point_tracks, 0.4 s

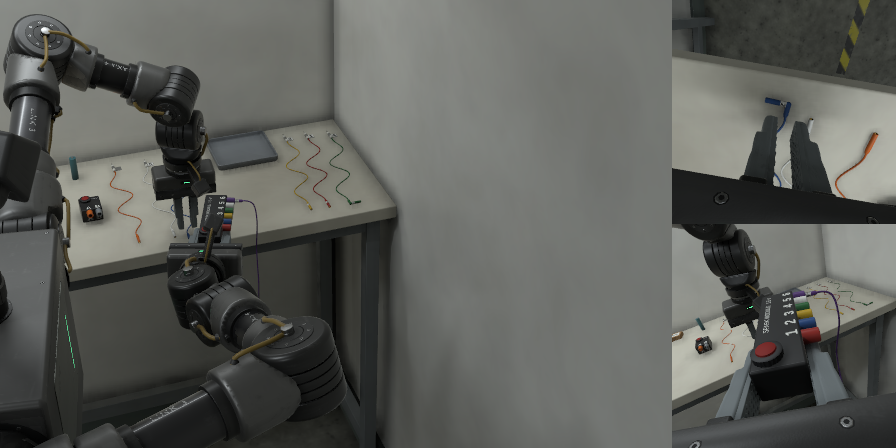R -199 21 1766, 0 -40 91, 100 1 0, 36. L -281 -6 2072, -2 78 62, -96 15 -23, 13. Camera 1175, -1 -83 -55
0: (202.7, 268.8, 1.656)
1: (193.7, 235.6, 1.766)
2: (228.3, 235.9, 1.766)
10: (182.0, 167.9, 1.998)
11: (177.1, 221.0, 2.068)
12: (194.8, 218.4, 2.076)

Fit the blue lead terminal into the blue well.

0: (202.8, 268.6, 1.656)
1: (204.7, 235.6, 1.766)
2: (217.2, 235.6, 1.766)
10: (182.0, 171.3, 2.004)
11: (177.2, 224.2, 2.074)
12: (194.8, 221.6, 2.082)
